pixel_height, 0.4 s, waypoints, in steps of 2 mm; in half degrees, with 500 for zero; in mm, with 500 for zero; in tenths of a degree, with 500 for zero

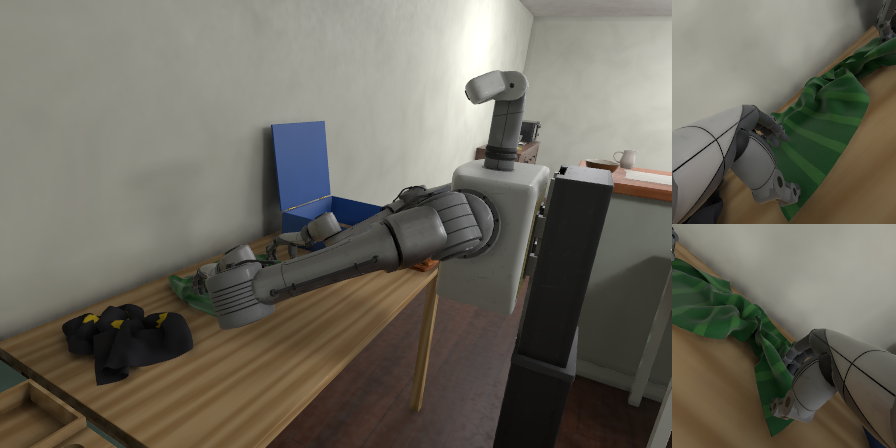R -154 621 1430, -25 96 10, -89 -27 36, 45, tips 14 21 134, 25 82 135, 6 82 135, -11 78 132. L -311 619 1158, -19 96 18, 69 27 -67, 66, tips 12 -9 133, 25 -92 135, 6 -92 135, -12 -92 132. Base. Camera 1426, 2 31 95, 100 -7 0

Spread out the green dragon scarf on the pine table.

R278264402500500500501t498500500i500499500m500500500r500498500 L212298402500500500503t499504501i500500500m500500500r500500500 B500501500
